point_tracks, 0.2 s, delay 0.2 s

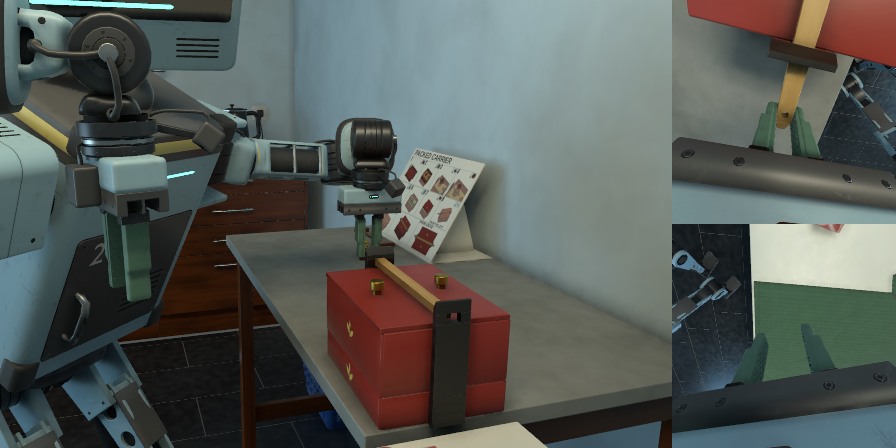R -198 54 609, 0 98 22, 59 17 -79, 41. L 60 48 1202, -2 97 23, -96 5 -27, 17. Base. Camera 479, 1 -98 -22
0: (118.3, 153.6, 0.583)
1: (118.0, 271.8, 0.632)
2: (139.3, 287.2, 0.585)
10: (368.8, 186.0, 1.174)
11: (357.5, 249.2, 1.197)
12: (376.2, 248.1, 1.208)
base: (0.000, 0.000, 0.000)

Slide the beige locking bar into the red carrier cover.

10: (369.6, 186.2, 1.171)
11: (362.7, 249.4, 1.197)
12: (372.8, 248.8, 1.202)
